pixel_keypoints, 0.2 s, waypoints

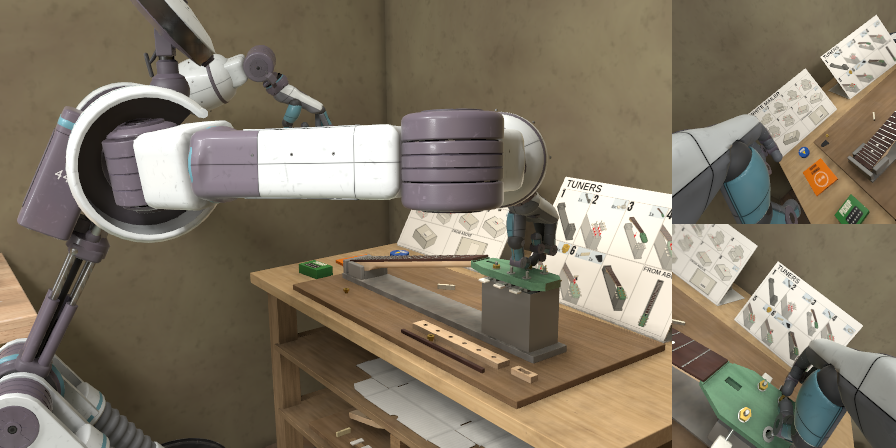R 376 84 1333, 3 97 22, 80 -16 59, 0, tips 24 43 133, 28 71 136, 9 55 83. L -74 -214 1881, 4 97 23, -94 12 -33, 42, tips 22 -16 147, 21 -101 148, 9 -55 93. Base. Camera 566, -4 -97 -23

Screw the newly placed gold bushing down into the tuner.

R694472500687564502696563498t501506496i501492496m500500497 L470315500t499499500i500500500m500500499 B500500500
